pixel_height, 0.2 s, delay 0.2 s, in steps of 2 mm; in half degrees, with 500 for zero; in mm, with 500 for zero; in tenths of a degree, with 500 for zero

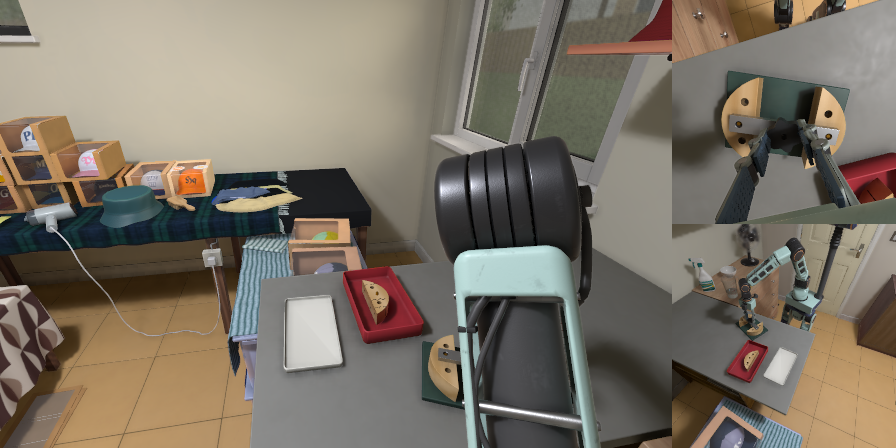R 312 551 476, 0 100 0, -99 0 -17, 42. Base. Camera 1603, 0 46 89, 100 0 0

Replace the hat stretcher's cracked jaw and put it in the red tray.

R481352525500527500491 B500500500
